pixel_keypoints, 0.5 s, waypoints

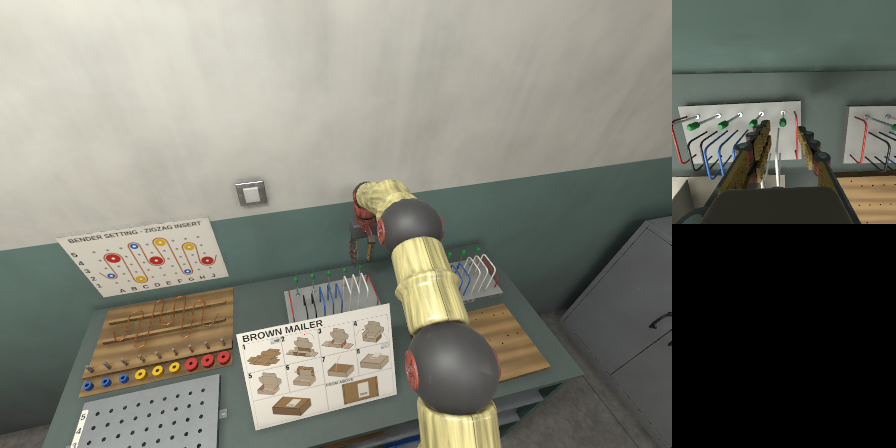R 93 118 1151, 0 74 67, 97 -17 18, 43. Base. Camera 1897, 0 -74 -67

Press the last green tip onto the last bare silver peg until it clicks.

R532504431511549429548538441 B500500500
